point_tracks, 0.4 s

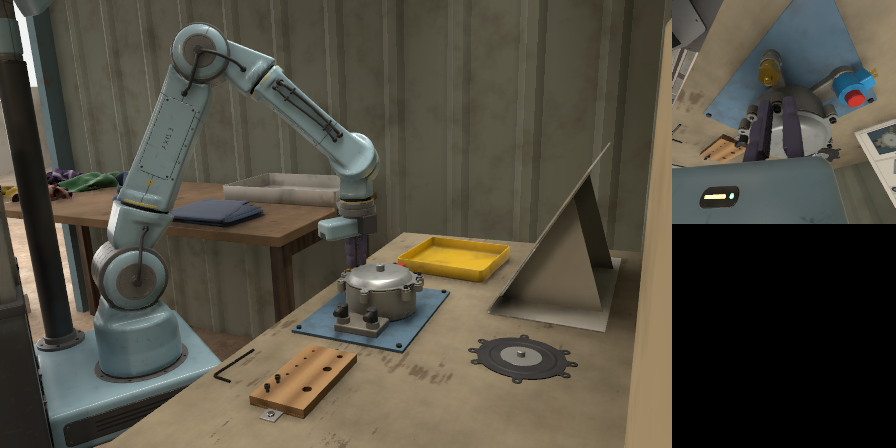R 45 68 1045, 5 97 24, 85 -17 50, 13. Base. Camera 405, -4 -97 -24
0: (355.6, 197.4, 1.016)
1: (351.2, 259.7, 1.037)
2: (365.2, 256.2, 1.054)
base: (0.000, 0.000, 0.000)

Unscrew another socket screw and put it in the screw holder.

0: (358.0, 199.0, 1.003)
1: (353.5, 262.0, 1.024)
2: (367.0, 258.7, 1.040)
